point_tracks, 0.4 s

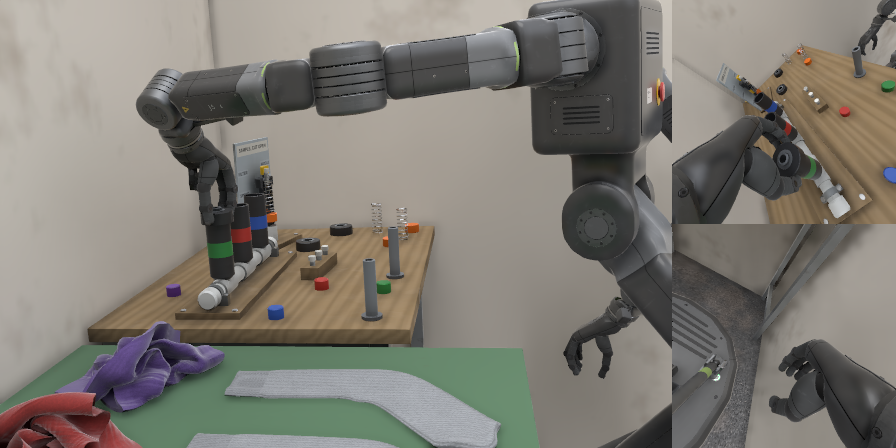R 577 334 1683, 6 98 20, -86 -5 51, 40, tips 15 20 124, 21 74 126, 4 75 125, -12 75 122, -28 77 109. L -201 -20 1247, 5 98 21, -29 21 -93, 47, tips 17 -15 124, 24 -76 125, 7 -76 125, -10 -42 56, -22 -41 51. Base. Camera 1180, -6 -98 -20
0: (588.8, 319.4, 1.659)
1: (601.9, 371.5, 1.668)
2: (574.8, 367.5, 1.698)
3: (0.015, 0.020, 0.124)
4: (0.021, 0.074, 0.126)
5: (0.004, 0.075, 0.125)
6: (-0.012, 0.075, 0.122)
7: (-0.028, 0.077, 0.109)
10: (209.7, 140.2, 1.223)
11: (206.9, 215.3, 1.216)
12: (224.5, 207.5, 1.278)
13: (0.017, -0.015, 0.124)
14: (0.024, -0.076, 0.125)
15: (0.007, -0.076, 0.125)
16: (-0.010, -0.042, 0.056)
17: (-0.022, -0.041, 0.051)
base: (0.000, 0.000, 0.000)

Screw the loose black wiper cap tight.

0: (588.8, 319.3, 1.659)
1: (602.0, 371.4, 1.668)
2: (574.9, 367.4, 1.698)
4: (0.021, 0.075, 0.126)
10: (208.5, 139.9, 1.222)
11: (206.5, 214.1, 1.224)
12: (223.5, 207.9, 1.271)
13: (0.014, -0.037, 0.120)
14: (0.023, -0.064, 0.123)
15: (0.006, -0.064, 0.122)
16: (-0.010, -0.043, 0.055)
17: (-0.022, -0.042, 0.051)
base: (0.000, 0.000, 0.001)
